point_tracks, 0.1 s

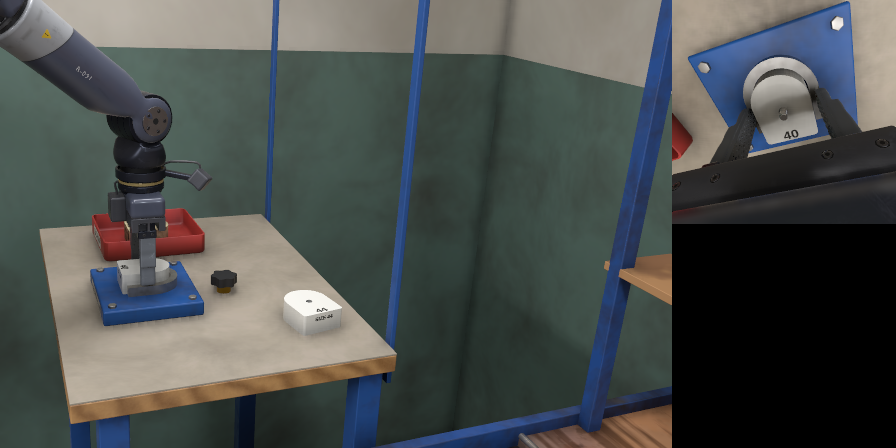R -284 63 1125, -6 94 32, 39 32 -86, 67. Camera 1296, 7 -94 -33
0: (140.3, 187.4, 1.087)
1: (137.0, 255.1, 1.163)
2: (147.4, 276.8, 1.088)

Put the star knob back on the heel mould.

0: (139.9, 186.1, 1.086)
1: (136.7, 253.9, 1.162)
2: (147.2, 275.7, 1.087)
